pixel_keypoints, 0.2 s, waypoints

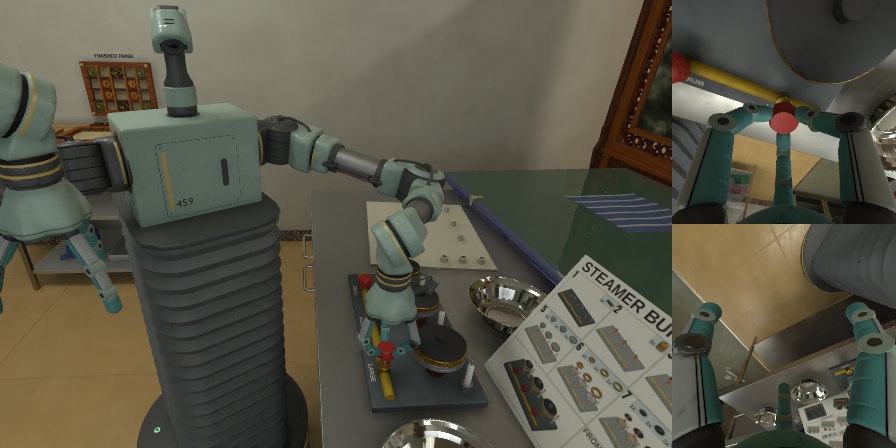R -357 82 536, -2 89 46, 82 -24 51, 142, tips 0 -82 147, 71 41 147, -71 41 147. L 96 236 764, -2 89 45, 83 27 -48, 27, tips 0 22 145, 19 -11 145, -17 -11 144. Base. Camera 641, 2 -89 -45

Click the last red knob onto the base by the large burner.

R208468500160621500300563500 L554618511556698515541686505t500470481i463524466m536522469 B500500500
